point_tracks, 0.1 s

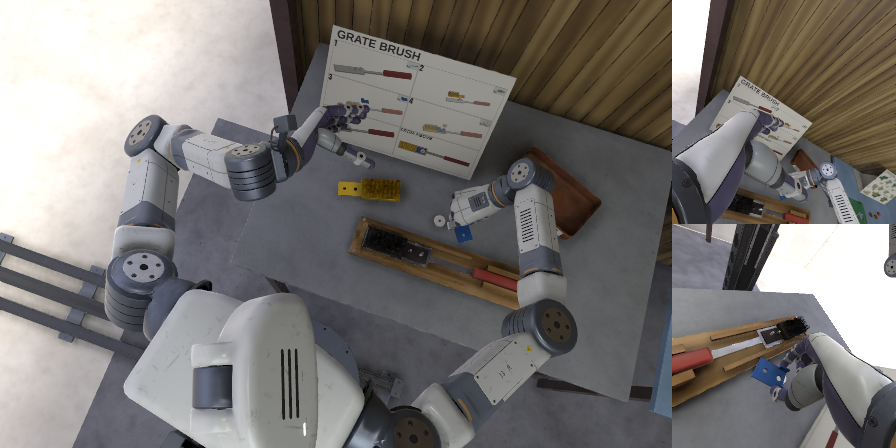R 297 -1 1260, -1 26 97, -97 24 -8, 19, tips 15 23 124, 16 68 126, 7 45 63, -10 43 56, -22 42 51. L 50 -151 918, 93 13 34, 7 86 -51, 96, tips 15 12 123, 21 -106 124, 4 -106 125, -13 -107 122, -28 -104 102. Base. Camera 1300, 1 -25 -97
0: (473.8, 208.0, 1.144)
1: (468.3, 220.6, 1.261)
2: (452.7, 224.6, 1.258)
3: (0.015, 0.023, 0.124)
4: (0.016, 0.068, 0.126)
5: (0.007, 0.045, 0.063)
6: (-0.010, 0.043, 0.056)
7: (-0.022, 0.042, 0.051)
10: (297.4, 122.1, 0.878)
11: (367.3, 162.5, 0.888)
12: (360.9, 110.3, 0.948)
13: (0.015, 0.012, 0.123)
14: (0.021, -0.106, 0.124)
15: (0.004, -0.106, 0.125)
16: (-0.013, -0.107, 0.122)
17: (-0.028, -0.104, 0.102)
base: (0.000, 0.000, 0.000)

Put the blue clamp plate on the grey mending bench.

0: (481.8, 205.7, 1.168)
1: (472.8, 219.9, 1.284)
2: (463.2, 220.3, 1.284)
3: (0.016, 0.040, 0.120)
4: (0.018, 0.051, 0.121)
5: (0.007, 0.044, 0.063)
10: (297.2, 122.1, 0.877)
11: (367.1, 162.4, 0.888)
12: (360.8, 110.2, 0.947)
